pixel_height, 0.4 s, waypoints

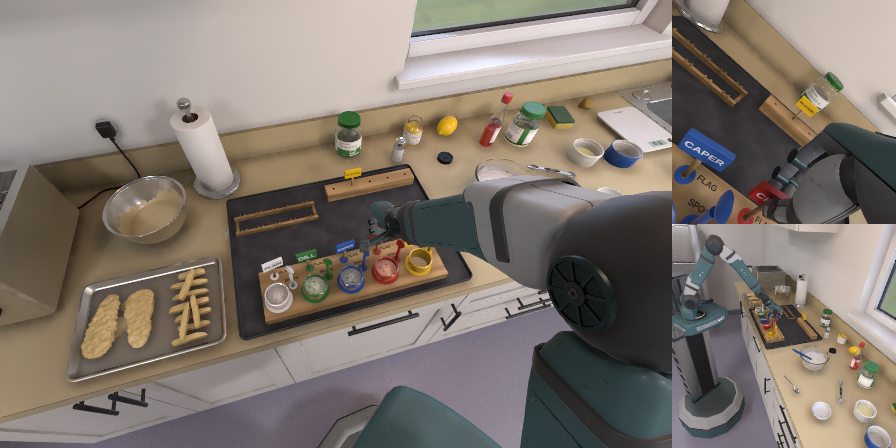R 100 640 419, 0 100 0, -18 0 98, 4, tips 15 36 124, 24 54 126, 6 56 125. Base. Head 40 55. Camera 738, 0 82 58, 100 0 0

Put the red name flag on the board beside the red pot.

R377235098500500500530t500486500i500518500m500514500 B500500500
